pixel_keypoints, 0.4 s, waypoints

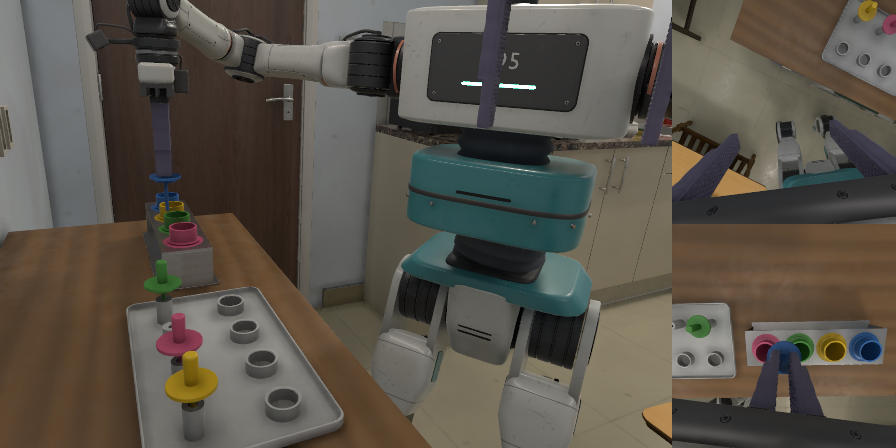R -288 -95 801, -5 95 31, -27 -31 91, 13. L 209 -94 440, -5 95 32, -85 -20 48, 128. Base. Camera 367, 5 -95 -32

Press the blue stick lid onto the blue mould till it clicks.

R324297670328392668329389658 L752138500644336500818360500 B500500500
